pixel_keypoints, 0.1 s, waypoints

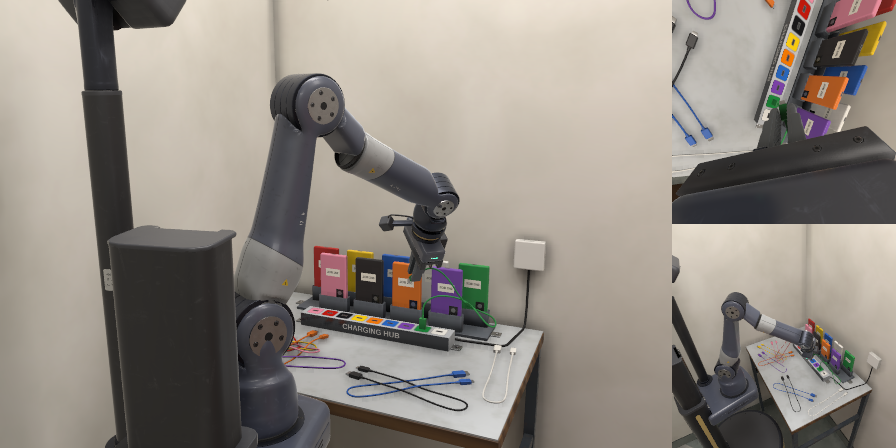R 171 105 1334, -10 71 69, -24 -69 68, 12. Base. Camera 590, -1 -97 -22

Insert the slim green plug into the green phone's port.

R591506483588569489584559483 B500501500
